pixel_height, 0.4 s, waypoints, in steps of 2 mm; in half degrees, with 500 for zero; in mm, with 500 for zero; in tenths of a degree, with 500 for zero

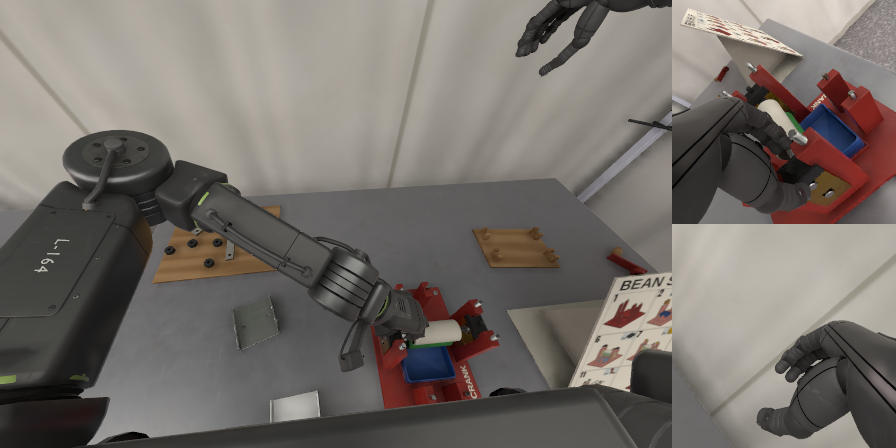R 314 110 432, -12 96 27, -41 -29 86, 35, tips 12 15 104, 18 63 105, 3 63 105, -11 64 102, -23 65 92. L 106 439 114, 0 100 -1, -100 0 -1, 37, tips 13 -16 104, 17 -63 105, 4 -68 106, -10 -64 102, -23 -65 92. Base. Camera 1336, 0 77 64, 100 0 0

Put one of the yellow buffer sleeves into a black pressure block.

R535057613500500500501t500500500i500500500m500500500r500501500l500500500 L403322479500500500498t500500500i500499500m500504499r500500501l500500500 B500500500
